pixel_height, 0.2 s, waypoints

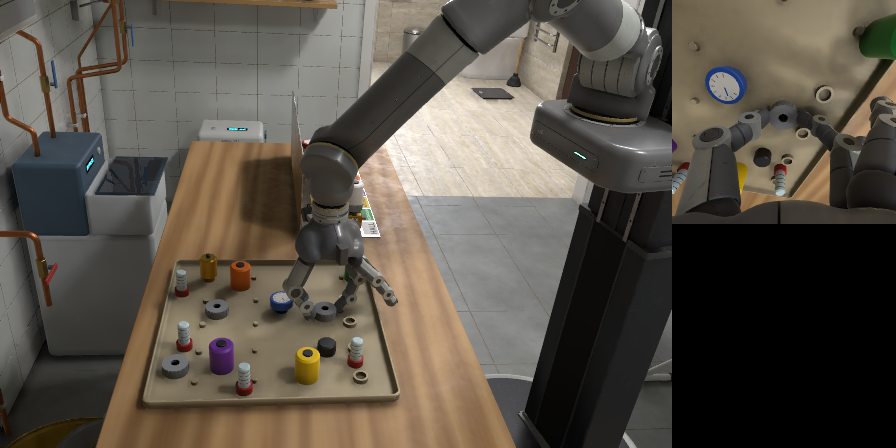R 21 646 905, 1 100 0, 92 -2 39, 34, tips 0 -31 175, 30 114 165, 0 27 178, -30 114 165. Base. Camera 677, 3 47 88, 100 -6 0

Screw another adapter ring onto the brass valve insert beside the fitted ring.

R326295045500499500485t500512497i500492505m500484495r500492505 B500500500
